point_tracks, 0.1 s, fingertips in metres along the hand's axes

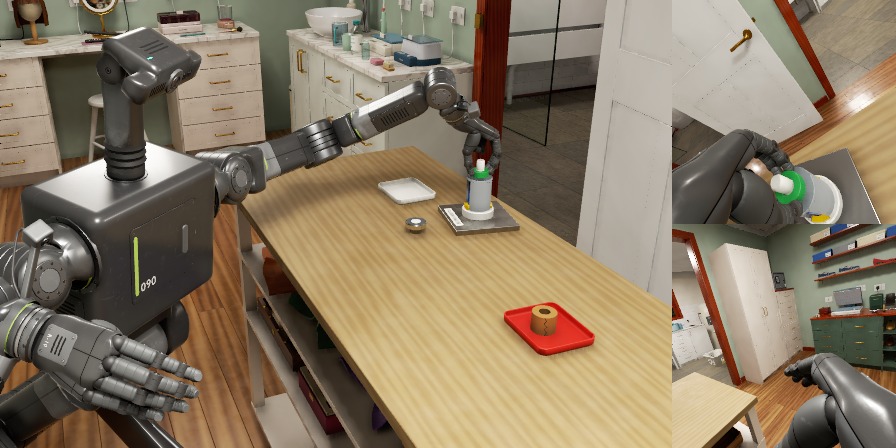R -185 160 803, 76 38 52, 54 6 -84, 96, tips 15 -12 123, 21 106 124, 4 106 125, -13 107 122, -28 104 102. L 329 -125 1641, 2 91 41, -92 18 -36, 30, tips 16 -23 124, 24 -68 126, 7 -68 125, -9 -40 58, -21 -41 53. Base. Camera 699, -2 -91 -41
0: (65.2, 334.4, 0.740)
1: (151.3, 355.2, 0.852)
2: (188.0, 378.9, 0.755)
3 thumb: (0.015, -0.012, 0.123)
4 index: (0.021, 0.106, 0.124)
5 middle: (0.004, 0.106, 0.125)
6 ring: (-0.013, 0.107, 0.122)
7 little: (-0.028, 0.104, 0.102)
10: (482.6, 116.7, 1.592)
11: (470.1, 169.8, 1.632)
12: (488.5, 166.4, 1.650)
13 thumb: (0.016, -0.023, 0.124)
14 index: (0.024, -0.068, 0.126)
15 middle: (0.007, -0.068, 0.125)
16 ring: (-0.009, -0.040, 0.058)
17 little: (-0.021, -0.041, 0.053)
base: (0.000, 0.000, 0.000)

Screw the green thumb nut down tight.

0: (64.6, 335.2, 0.739)
1: (151.0, 355.9, 0.851)
2: (187.6, 379.8, 0.754)
10: (482.5, 116.3, 1.592)
11: (471.4, 167.7, 1.641)
12: (486.7, 167.6, 1.640)
13 thumb: (0.015, -0.034, 0.122)
14 index: (0.023, -0.062, 0.124)
15 middle: (0.007, -0.062, 0.123)
17 little: (-0.021, -0.041, 0.052)
